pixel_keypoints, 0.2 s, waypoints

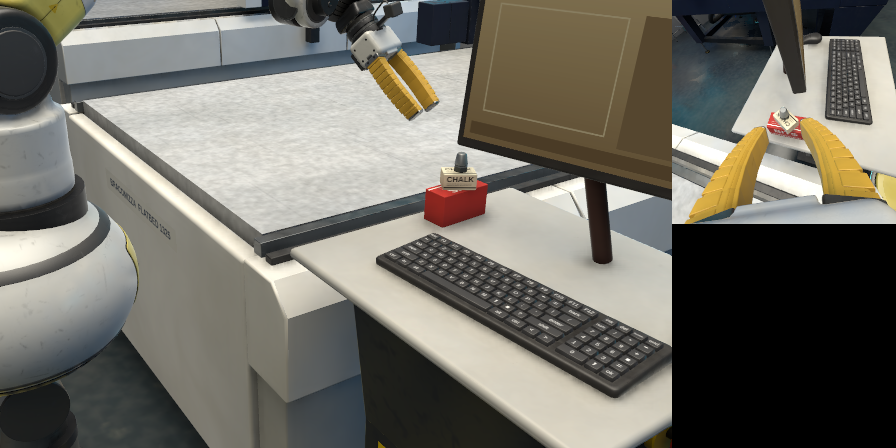R 157 -205 1329, 59 80 -4, -52 35 -78, 50. Camera 553, 1 -91 -41

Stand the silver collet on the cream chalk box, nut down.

done
